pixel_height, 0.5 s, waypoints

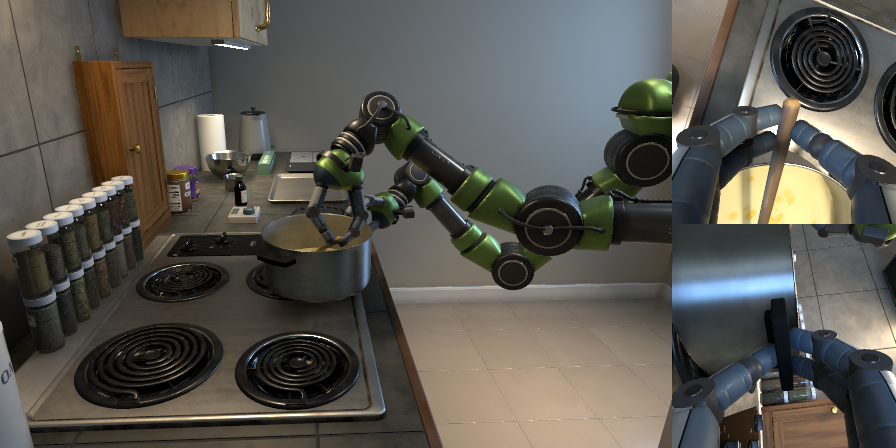R 41 340 1004, -68 -5 -73, 3 -100 4, 4, tips 0 -11 145, 12 10 146, -12 10 146. L 3 287 749, -3 88 -47, -96 -15 -23, 6, tips 0 13 144, 12 -9 146, -12 -11 145. Camera 441, 0 33 94, 100 0 0

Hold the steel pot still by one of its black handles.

R353218102500501499496t500526485i500479490m500479490 L338237151498500500495t500478489i500522488m500521490
